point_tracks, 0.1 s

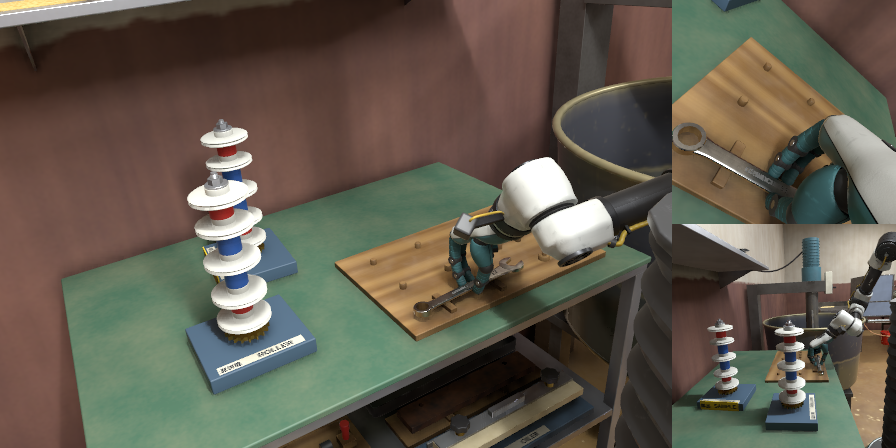R 214 91 889, 9 87 48, -46 -40 80, 12, tips 15 32 124, 24 58 126, 6 60 125, -10 41 57, -22 41 52. Base. Camera 544, -10 -88 -46
0: (472.4, 214.0, 0.831)
1: (476.8, 285.3, 0.876)
2: (463.7, 275.6, 0.902)
3: (0.015, 0.032, 0.124)
4: (0.024, 0.058, 0.126)
5: (0.006, 0.060, 0.125)
6: (-0.010, 0.041, 0.057)
7: (-0.022, 0.041, 0.052)
base: (0.000, 0.000, 0.000)

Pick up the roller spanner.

0: (464.0, 202.3, 0.812)
1: (466.6, 273.9, 0.862)
2: (457.5, 268.4, 0.877)
3: (0.018, 0.057, 0.114)
4: (0.021, 0.044, 0.120)
5: (0.005, 0.049, 0.120)
6: (-0.011, 0.042, 0.057)
7: (-0.021, 0.042, 0.051)
